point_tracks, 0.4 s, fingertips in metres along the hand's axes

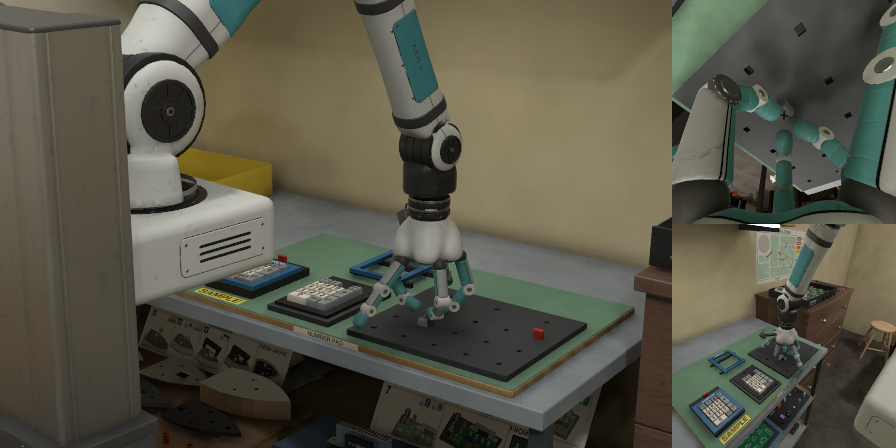R 132 131 1632, 0 96 29, 79 18 -59, 21, tips 0 -18 132, 112 -36 130, 10 15 132, -11 15 132, -113 -37 129. Base. Camera 640, 0 -96 -29
0: (427.4, 234.1, 1.598)
1: (413.9, 309.5, 1.644)
2: (437.3, 315.8, 1.620)
3 thumb: (0.000, -0.018, 0.132)
4 index: (0.112, -0.036, 0.130)
5 middle: (0.010, 0.015, 0.132)
6 ring: (-0.011, 0.015, 0.132)
7 little: (-0.113, -0.037, 0.129)
base: (0.000, 0.000, 0.000)

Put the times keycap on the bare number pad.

0: (427.3, 241.5, 1.600)
1: (413.7, 316.6, 1.647)
2: (437.3, 323.0, 1.623)
3 thumb: (0.000, -0.019, 0.133)
4 index: (0.113, -0.037, 0.128)
5 middle: (0.011, 0.015, 0.133)
